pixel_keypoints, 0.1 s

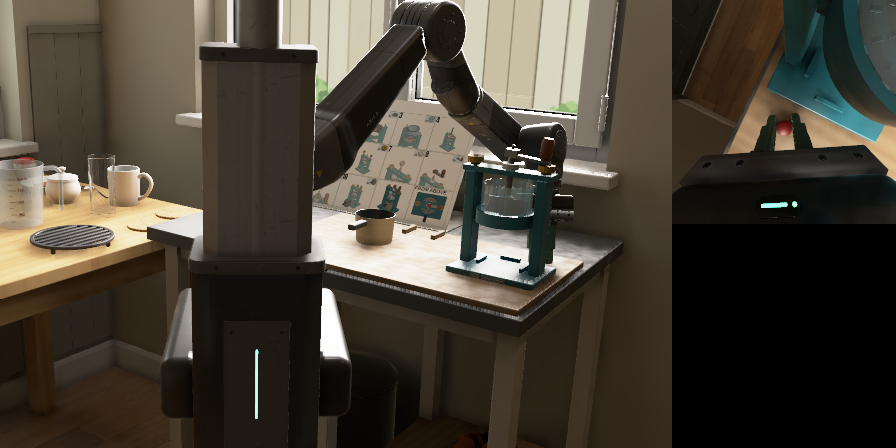R 396 64 1585, -5 100 -8, -100 -5 4, 21. Base. Camera 505, 3 -96 -27

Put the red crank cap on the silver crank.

R704456500707548500696547500 B500500500
